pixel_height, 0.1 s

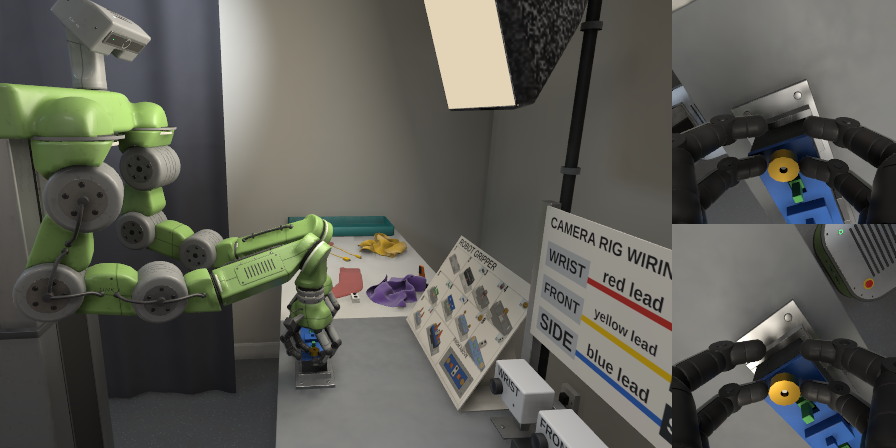R -50 548 901, 0 100 0, -88 0 48, 24, tips 19 -20 131, 18 20 130, -18 20 131, -18 -21 131. L -51 548 1079, -1 100 0, 95 1 -30, 25, tips 18 21 131, 18 -20 131, -18 -21 131, -18 20 131. Base. Camera 604, 0 25 97, 100 -2 0

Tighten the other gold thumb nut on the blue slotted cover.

R313358057500446500505t500498500i500503500m500503500r500497500 L310322057500446500504t500502500i500497501m500497500r500503500 B500500500
